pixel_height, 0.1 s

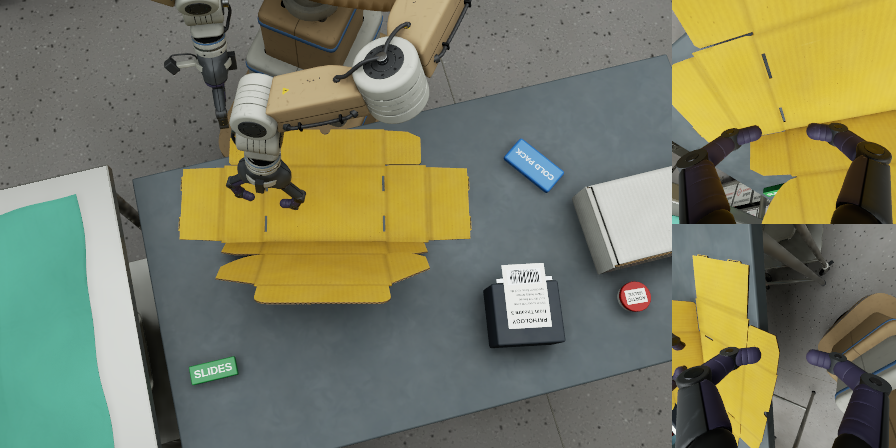R -219 1237 526, 3 88 -47, -16 46 87, 47, tips 0 -32 130, 0 31 130. L -127 1217 341, -4 98 -21, 98 0 -20, 47, tips 0 32 130, 0 -31 131. Base. Camera 1280, 0 97 24, 100 0 0

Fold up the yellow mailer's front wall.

R222113043500500500499t500500500i500500500 L266202063500500500501t500500501i500499500 B494515529
